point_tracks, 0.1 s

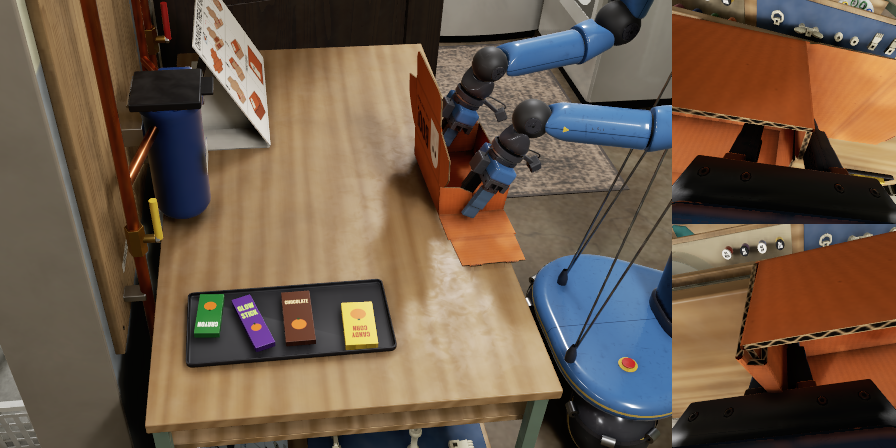R 232 -179 1794, -43 73 54, 15 64 -75, 13. L 271 -44 1625, -48 71 51, 14 64 -75, 46. Base. Camera 1822, 1 -76 -65
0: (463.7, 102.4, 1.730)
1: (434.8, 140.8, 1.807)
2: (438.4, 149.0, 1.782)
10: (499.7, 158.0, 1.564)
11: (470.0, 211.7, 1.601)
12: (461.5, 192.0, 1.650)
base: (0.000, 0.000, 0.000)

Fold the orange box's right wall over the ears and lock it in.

0: (464.0, 104.6, 1.733)
1: (434.8, 143.6, 1.806)
2: (437.3, 149.6, 1.788)
10: (505.1, 145.2, 1.544)
11: (474.9, 200.8, 1.579)
12: (465.5, 178.8, 1.634)
